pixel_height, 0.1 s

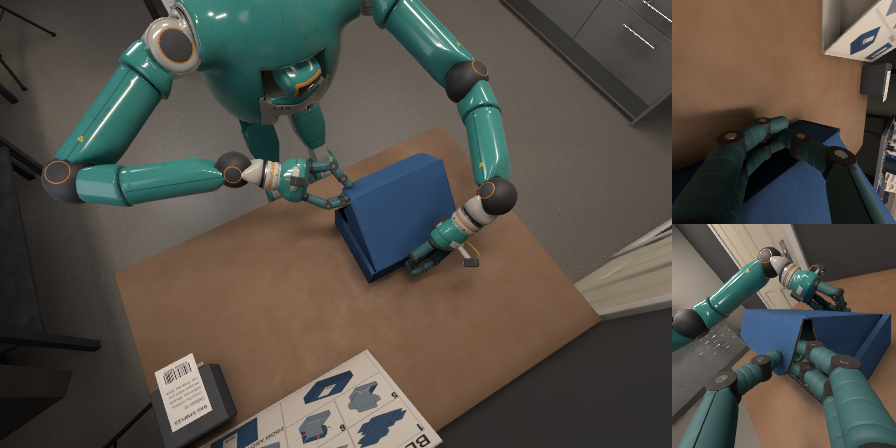R 32 650 365, 96 28 -2, -16 46 -87, 2, tips 0 -10 144, 12 14 148, -12 6 145. L 184 750 223, -56 74 -38, -71 -66 -23, 0, tips 0 1 140, 12 -3 145, -12 -3 146. Base. Camera 808, 1 92 40, 100 -1 0

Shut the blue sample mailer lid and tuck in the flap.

R345186163516500509505t500497500i500502499m500504499 L411266058500500500500t500505503i500496502m500497502 B500500500
